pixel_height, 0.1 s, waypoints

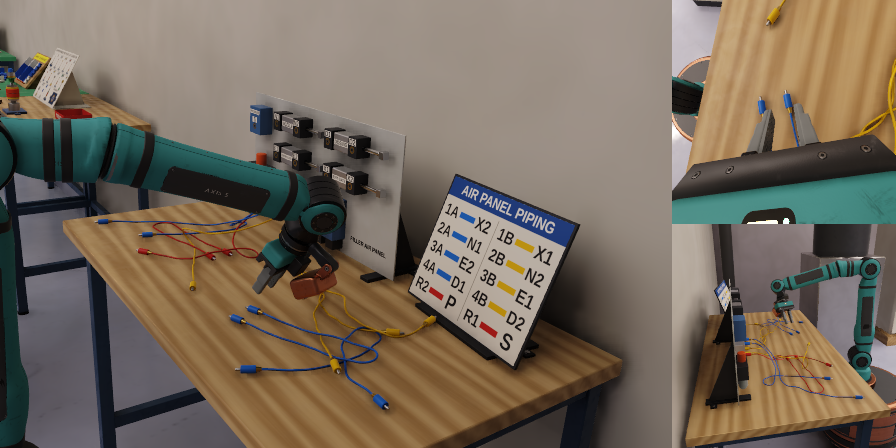R -111 540 1204, -45 84 30, 56 0 83, 28. Base. Camera 617, 2 32 95, 100 -5 0

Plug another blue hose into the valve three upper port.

R260292050500500500500 B500500500
